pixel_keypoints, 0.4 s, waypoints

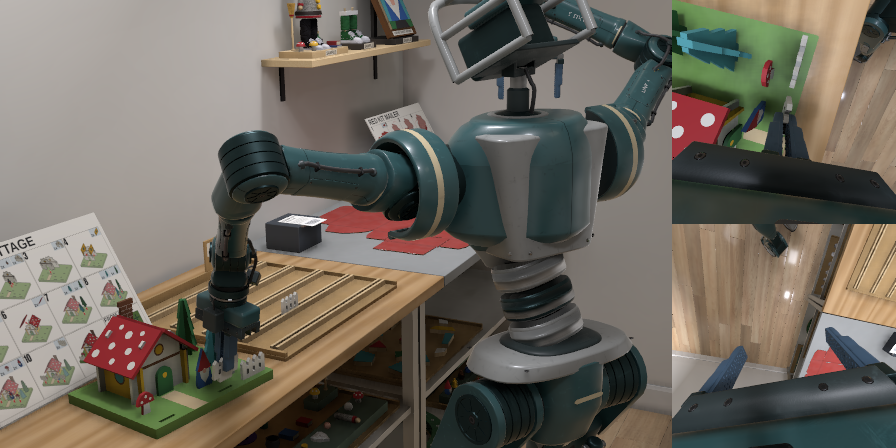R 422 -287 1986, 4 96 27, -100 1 8, 110. L -195 242 1594, -9 93 35, 78 28 -55, 6. Base. Camera 1510, -3 -97 -26

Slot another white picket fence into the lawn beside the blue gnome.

R692220500 L392617500393712501385706499 B500500500
